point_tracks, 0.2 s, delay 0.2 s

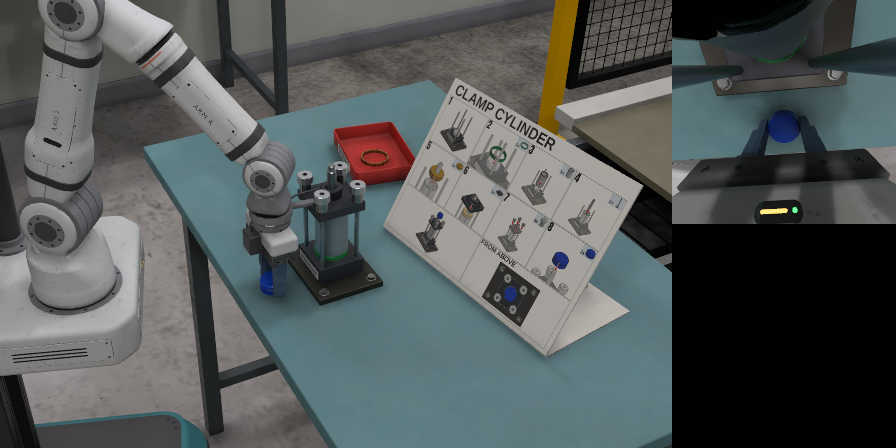R -106 96 1608, -1 81 58, 45 52 -73, 43. Camera 1027, 0 -81 -58
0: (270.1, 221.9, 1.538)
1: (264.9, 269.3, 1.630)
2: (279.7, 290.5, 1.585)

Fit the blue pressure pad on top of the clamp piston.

0: (270.7, 181.6, 1.495)
1: (266.9, 234.7, 1.583)
2: (279.1, 251.1, 1.546)
